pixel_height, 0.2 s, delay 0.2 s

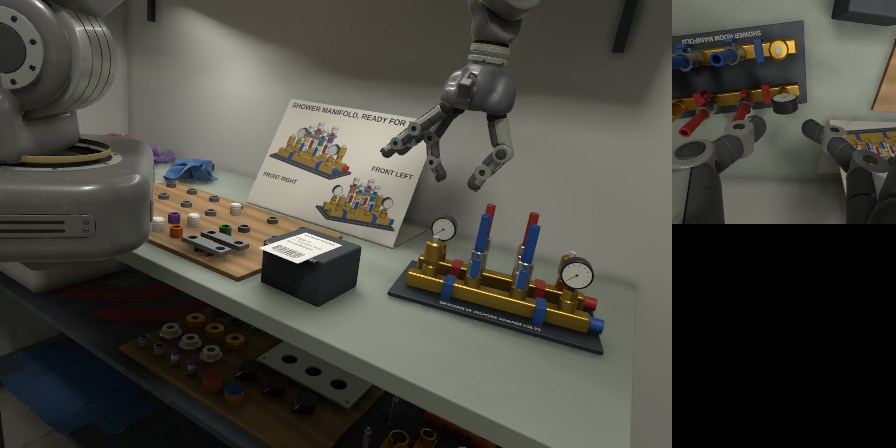R 225 128 776, -4 100 4, -85 -6 53, 38, tips 0 -31 176, 30 124 158, 0 30 178, -30 123 158. Camera 330, 3 30 95, 99 -12 0

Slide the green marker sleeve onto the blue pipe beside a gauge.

R400174184499495500501t500499500i500501499m500500500r500501499
